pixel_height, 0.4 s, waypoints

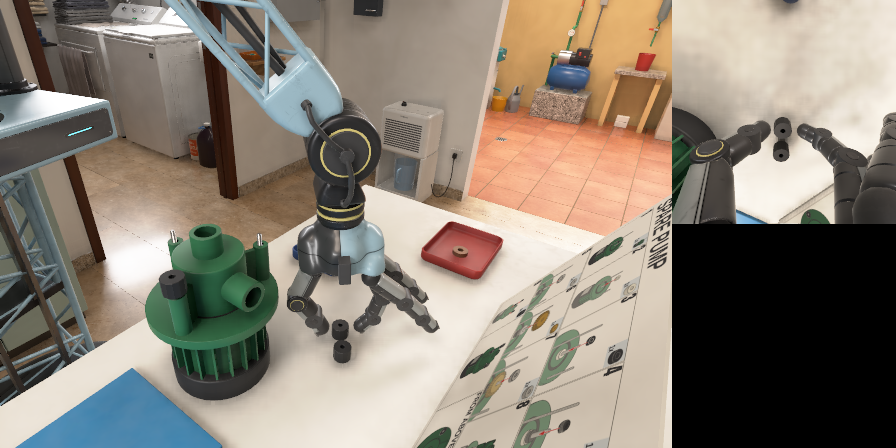R 22 435 458, 4 100 1, 100 -4 7, 35, tips 0 -30 176, 30 124 157, 0 28 178, -30 124 157. Base. Camera 467, 2 51 86, 100 -3 0

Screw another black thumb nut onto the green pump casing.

R340320032500500500487t500507500m500493500 B500500500
